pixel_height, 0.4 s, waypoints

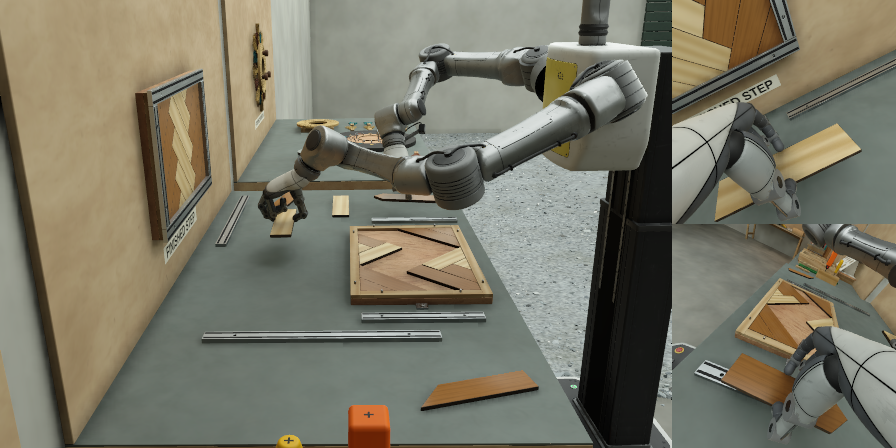R 197 509 1717, 21 98 -2, -11 0 -99, 26, tips 15 21 122, 17 78 124, 7 48 69, -11 46 61. L -138 498 1497, 0 98 21, 100 0 1, 27, tips 15 -20 123, 17 -77 124, 7 -49 69, -11 -46 61. Base. Camera 579, -1 32 95, 100 2 0

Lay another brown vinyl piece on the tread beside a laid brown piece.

R397207071499542500485t501513497i502487496m500500500r500500500 L282219082500500500485t501487497i502513496m500500499r500500498 B500500500
